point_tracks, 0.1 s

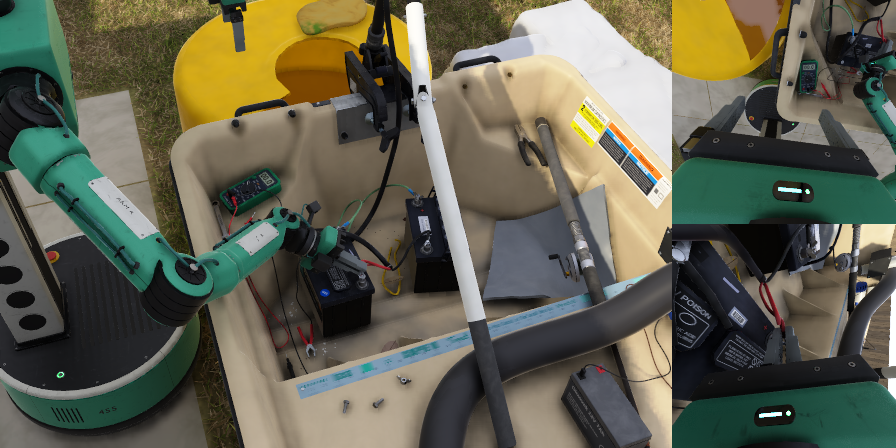R 52 98 1624, 84 42 34, 53 -53 -66, 6. L -219 -414 1557, 0 68 73, 31 69 -65, 110. Camera 1436, -1 -68 -73
0: (312.7, 244.5, 1.583)
1: (355.2, 269.5, 1.632)
2: (361.6, 263.9, 1.615)
10: (226.2, -22.3, 1.469)
11: (239.6, 46.0, 1.515)
12: (226.0, 14.2, 1.599)

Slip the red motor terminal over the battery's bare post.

0: (311.7, 244.7, 1.586)
1: (354.6, 269.2, 1.634)
2: (359.6, 264.9, 1.621)
10: (225.5, -22.6, 1.469)
11: (239.0, 45.7, 1.515)
12: (225.5, 14.0, 1.599)
